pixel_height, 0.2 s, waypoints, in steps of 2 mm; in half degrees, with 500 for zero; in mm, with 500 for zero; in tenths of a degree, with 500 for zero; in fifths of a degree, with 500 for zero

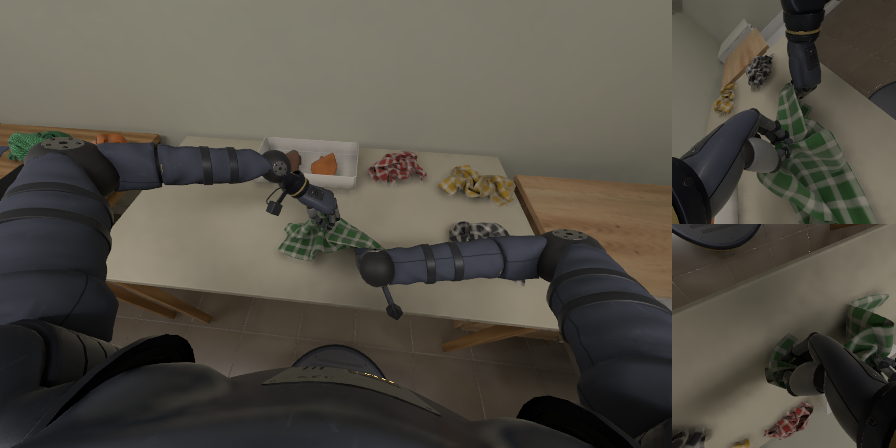R 139 593 294, 63 52 58, -69 72 11, 0, tips 18 52 119, 23 61 127, 3 52 124, -12 50 122, -28 52 110. L -38 539 375, 0 100 0, -99 0 11, 0, tips 16 -47 122, 23 -61 126, 5 -59 126, -13 -54 122, -28 -55 110. Base. Head 8 55. Camera 1465, 0 82 57, 100 0 0

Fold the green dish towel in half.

R389259433500500498500t502522486i497473488m501493496r500500500l500501500 L328228454500500500500t504471482i496524489m500511494r500500499l500500500 B500500500
